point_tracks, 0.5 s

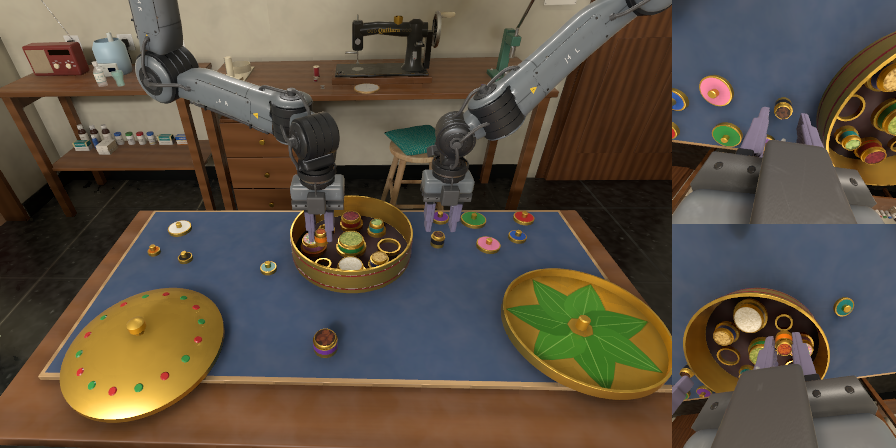R -30 18 791, 3 80 60, -100 0 6, 24. L 227 0 860, 3 80 60, -100 -1 5, 42. Base. Camera 596, -3 -80 -60
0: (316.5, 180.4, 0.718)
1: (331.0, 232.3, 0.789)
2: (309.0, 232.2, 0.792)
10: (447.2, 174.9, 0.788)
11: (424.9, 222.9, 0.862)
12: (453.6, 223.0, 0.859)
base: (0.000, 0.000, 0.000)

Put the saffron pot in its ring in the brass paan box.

0: (317.6, 196.5, 0.739)
1: (325.8, 245.6, 0.810)
2: (316.1, 245.5, 0.811)
10: (446.4, 180.0, 0.795)
11: (424.4, 227.1, 0.869)
12: (452.9, 227.2, 0.866)
